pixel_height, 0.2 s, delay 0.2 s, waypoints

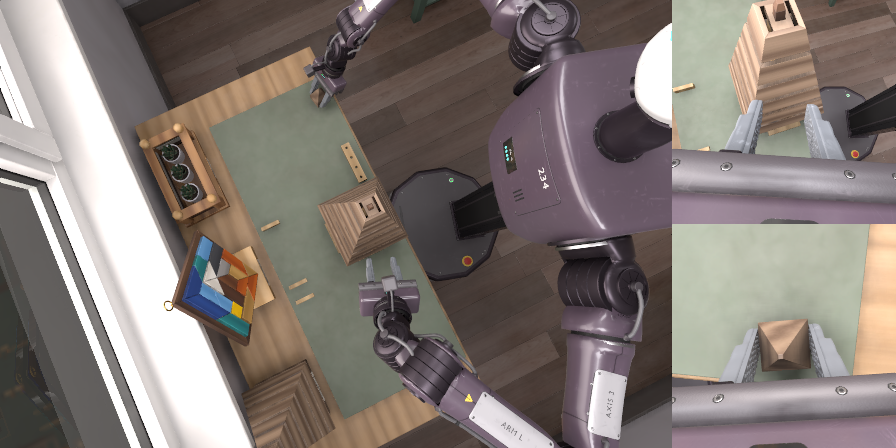R -58 1150 543, -35 90 -25, -58 0 81, 45. L 95 805 7, -4 75 67, 100 -1 6, 40. Base. Camera 1191, 0 99 12, 100 0 0

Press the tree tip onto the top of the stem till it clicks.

R322102134500476500490 L381264386500500500500 B500500500
